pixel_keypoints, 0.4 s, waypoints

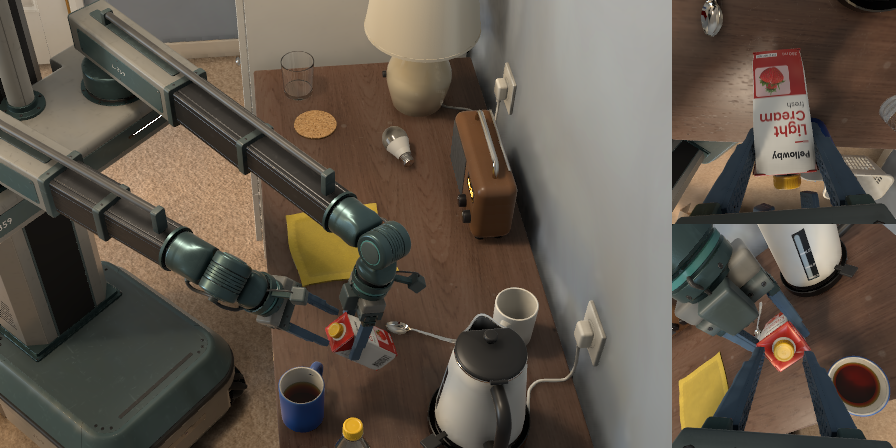R -17 173 1703, 65 38 66, -30 92 -24, 44. L 25 202 1752, -22 71 67, 26 71 -66, 54. Camera 2302, 0 -69 -73

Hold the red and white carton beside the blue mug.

R451614505501626506491678504 L531601500518692500507646498
